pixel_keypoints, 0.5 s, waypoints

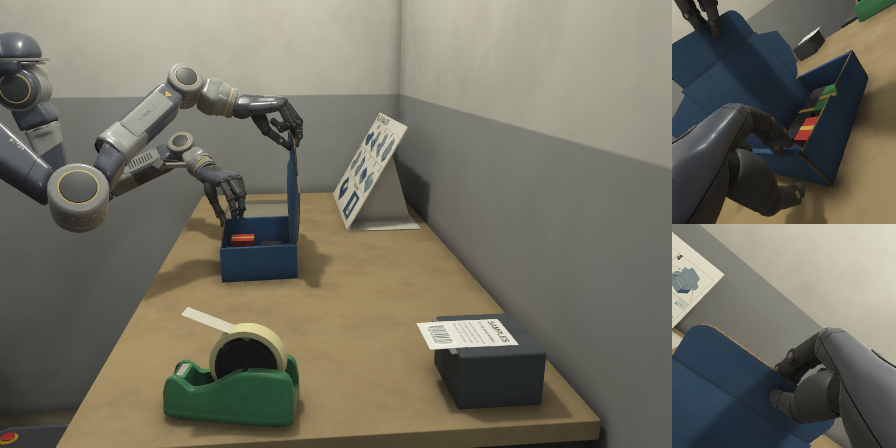R -92 -169 1197, 52 78 33, 83 -56 3, 0, tips 15 39 124, 24 55 126, 6 53 125, -10 41 65, -21 39 58. L -250 -19 1371, 33 94 -3, -66 26 70, 40, tips 15 -20 125, 23 -74 126, 6 -75 125, -10 -40 66, -22 -39 59. Base. Camera 422, -1 -96 -27

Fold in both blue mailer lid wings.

R402335502448392502454379500t503527487i496485493m499486493r500500494l500500496 L378420501388495500401487504t500500500i500499500m499505500r500500500l500500500 B500500500
